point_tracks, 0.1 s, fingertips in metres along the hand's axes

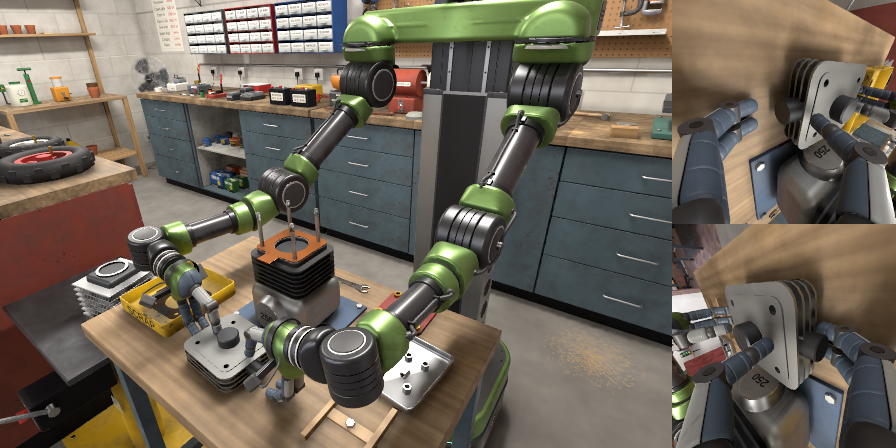R -236 209 749, 54 84 -8, -54 42 73, 45, tips 0 -19 142, 12 43 147, -12 43 147. L -124 250 664, -45 55 71, -63 -76 19, 58, tips 0 38 145, 12 -37 147, -12 -37 146. Base. Camera 549, -4 -90 -44
0: (181.3, 278.5, 0.758)
1: (218.5, 327.2, 0.725)
2: (208.0, 334.6, 0.772)
3 thumb: (0.000, -0.019, 0.142)
4 index: (0.012, 0.043, 0.147)
5 middle: (-0.012, 0.043, 0.147)
10: (288.2, 345.9, 0.579)
11: (249.6, 350.0, 0.671)
12: (276.4, 387.5, 0.657)
13 thumb: (0.000, 0.038, 0.145)
14 index: (0.012, -0.037, 0.147)
15 middle: (-0.012, -0.037, 0.146)
base: (0.000, 0.000, 0.000)

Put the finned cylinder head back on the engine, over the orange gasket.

0: (181.3, 279.2, 0.764)
1: (218.7, 326.2, 0.726)
2: (208.7, 335.1, 0.775)
3 thumb: (0.000, -0.014, 0.140)
4 index: (0.012, 0.051, 0.147)
5 middle: (-0.012, 0.051, 0.147)
10: (282.5, 343.2, 0.584)
11: (245.6, 348.0, 0.677)
12: (272.0, 385.5, 0.661)
15 middle: (-0.012, -0.036, 0.147)
